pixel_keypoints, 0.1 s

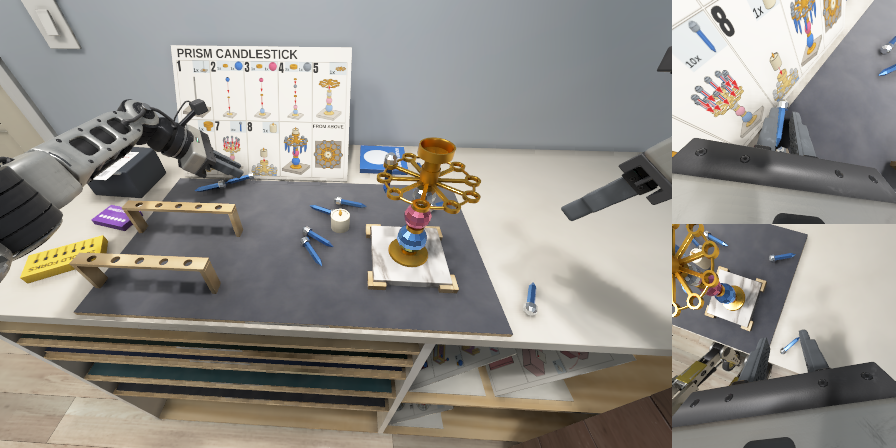R 317 -26 347, -20 39 90, 88 -33 34, 42. L -240 -131 661, 60 26 76, 41 71 -57, 17. Base. Head 3 44. Camera 412, 0 -72 -69

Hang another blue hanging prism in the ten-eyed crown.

R876373500 L349384503401425504398411503 B500500500
